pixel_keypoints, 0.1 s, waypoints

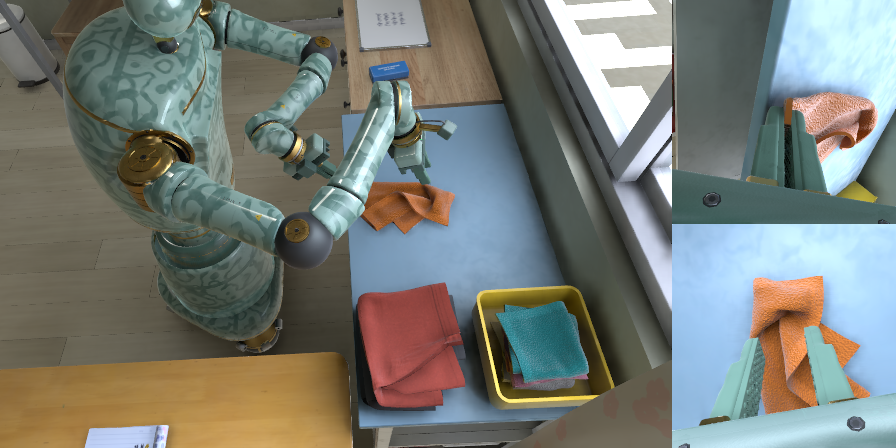R 187 -111 964, 44 48 76, -11 87 -48, 32. L 2 -115 1100, 73 38 57, 69 -42 -59, 3. Base. Camera 1695, -6 -55 -83

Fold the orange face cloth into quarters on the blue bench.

R567367469589404469584436475 L463371484503407490499411486 B500500500
